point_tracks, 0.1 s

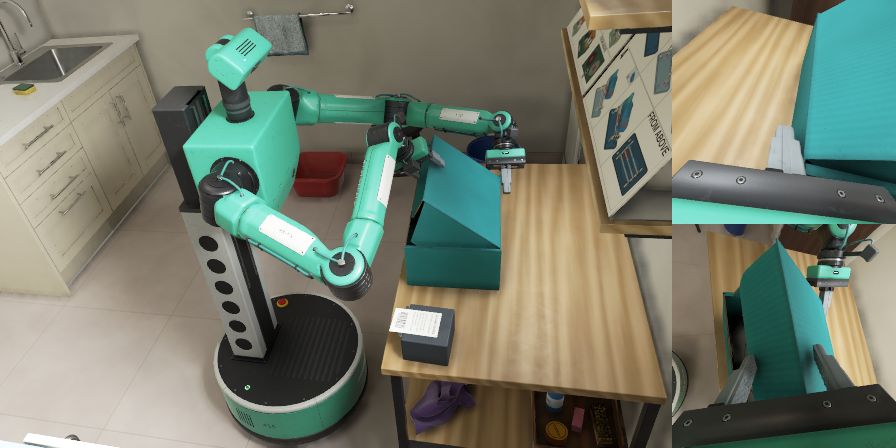R 252 -151 1549, 63 29 72, 77 -35 -54, 70. L 503 -101 1667, -3 96 -28, -98 3 19, 0. Base. Camera 1116, -13 -78 -61
0: (403.2, 150.9, 1.463)
1: (413.3, 174.2, 1.573)
2: (441.4, 161.0, 1.525)
10: (503.6, 151.0, 1.701)
11: (502.3, 188.7, 1.669)
12: (509.3, 188.5, 1.665)
base: (0.000, 0.000, 0.000)

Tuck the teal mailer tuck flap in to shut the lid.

0: (397.4, 158.7, 1.485)
1: (415.0, 180.8, 1.585)
2: (438.4, 165.2, 1.535)
10: (503.5, 151.3, 1.701)
11: (502.2, 189.0, 1.669)
12: (509.2, 188.7, 1.665)
base: (0.000, 0.000, 0.001)
